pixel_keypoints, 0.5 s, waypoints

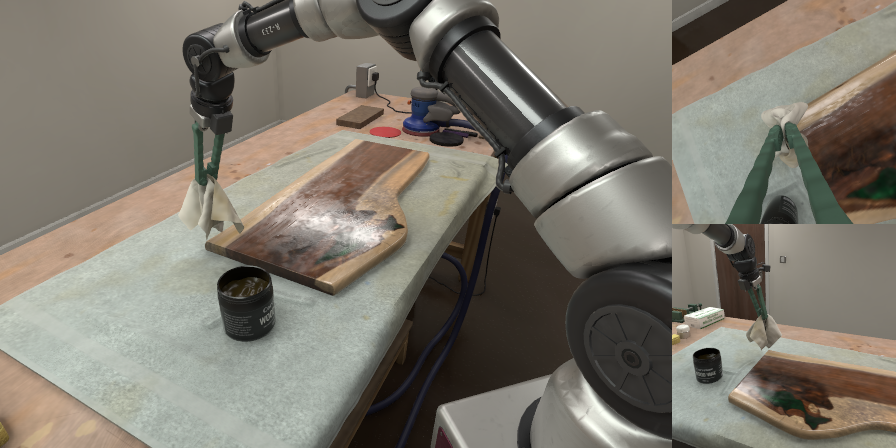R -257 -97 863, -26 66 70, 73 -34 59, 3. Camera 1483, 1 -86 -51

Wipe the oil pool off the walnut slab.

R374353500367428502375425498
